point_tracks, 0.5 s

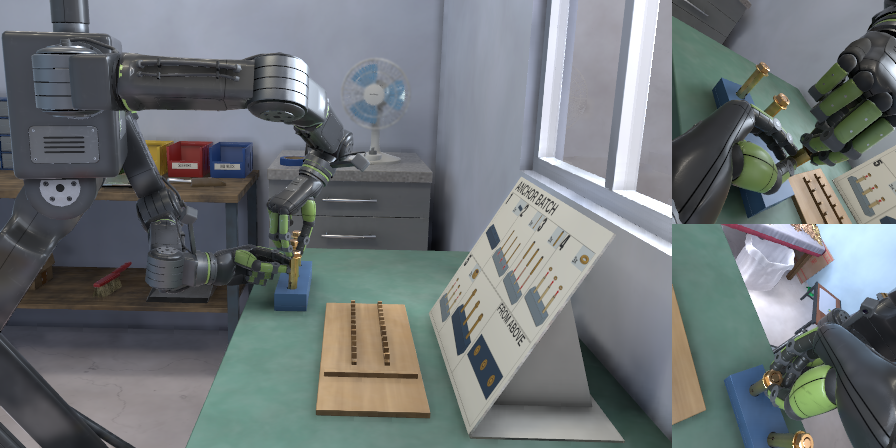R -81 47 1243, -3 98 21, -76 11 -64, 7, tips 19 34 123, 27 61 126, 6 51 122, -10 43 56, -22 42 51. L -95 82 1252, 97 20 -17, -21 22 -95, 1, tips 15 -39 122, 23 -54 124, 6 -56 124, -10 -43 57, -22 -41 51. Base. Camera 441, 2 -97 -23
0: (293.3, 184.9, 1.218)
1: (297.6, 246.9, 1.252)
2: (286.2, 248.8, 1.234)
3: (0.019, 0.034, 0.123)
4: (0.027, 0.061, 0.126)
5: (0.006, 0.051, 0.122)
6: (-0.010, 0.043, 0.056)
7: (-0.022, 0.042, 0.051)
10: (225.6, 252.9, 1.272)
11: (283.3, 267.7, 1.242)
12: (286.4, 264.6, 1.262)
13: (0.015, -0.039, 0.122)
14: (0.023, -0.054, 0.124)
15: (0.006, -0.056, 0.124)
16: (-0.010, -0.043, 0.057)
17: (-0.022, -0.041, 0.051)
base: (0.000, 0.000, 0.000)

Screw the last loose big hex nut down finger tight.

0: (293.2, 184.6, 1.217)
1: (300.3, 246.1, 1.257)
2: (282.4, 249.1, 1.229)
3: (0.018, 0.025, 0.124)
4: (0.025, 0.070, 0.126)
5: (0.006, 0.061, 0.123)
6: (-0.010, 0.042, 0.057)
7: (-0.021, 0.041, 0.052)
10: (228.1, 253.2, 1.271)
11: (285.8, 268.2, 1.241)
12: (289.0, 264.9, 1.262)
13: (0.015, -0.038, 0.122)
14: (0.022, -0.054, 0.124)
15: (0.006, -0.056, 0.123)
16: (-0.010, -0.041, 0.061)
17: (-0.021, -0.040, 0.056)
